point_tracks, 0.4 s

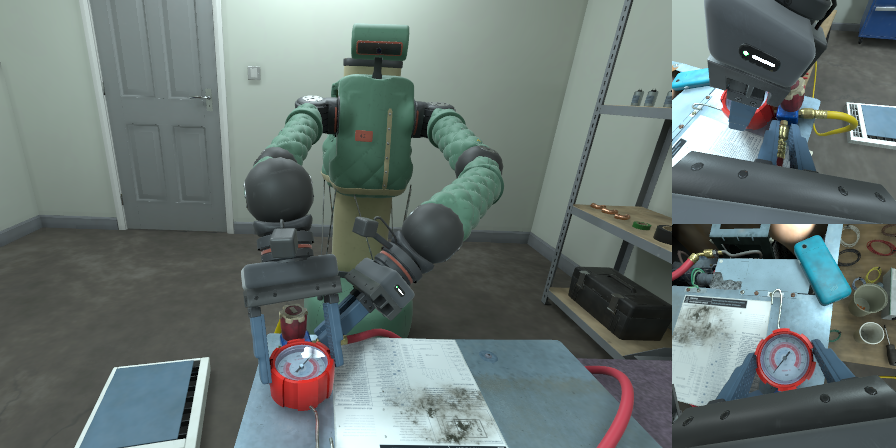R -40 163 421, 15 97 -17, -93 9 -35, 75. L -13 151 492, -74 66 -16, -27 -7 96, 14. Camera 336, 4 -94 -34
0: (287.3, 260.4, 0.441)
1: (338.5, 353.3, 0.438)
2: (260.2, 371.3, 0.405)
10: (388.1, 273.3, 0.511)
11: (322.7, 328.5, 0.509)
12: (328.7, 337.6, 0.476)

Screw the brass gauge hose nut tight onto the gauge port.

0: (287.4, 260.1, 0.440)
1: (334.6, 354.2, 0.435)
2: (264.1, 370.1, 0.406)
10: (380.0, 271.7, 0.536)
11: (320.7, 331.0, 0.517)
12: (327.7, 333.0, 0.475)
